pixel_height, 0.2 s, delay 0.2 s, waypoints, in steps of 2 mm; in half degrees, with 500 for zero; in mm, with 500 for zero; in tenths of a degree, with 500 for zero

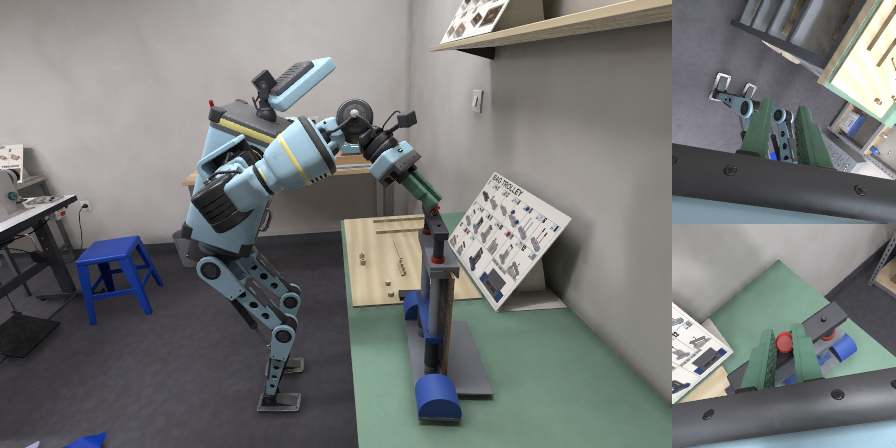R 165 232 611, 65 67 -37, -50 1 -86, 17. L -72 469 1704, 21 81 -54, 30 -58 -75, 23. Base. Camera 1403, -3 40 91, 100 7 0

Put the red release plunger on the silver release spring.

R434200585511500520484 L327172467500500500500 B500500500
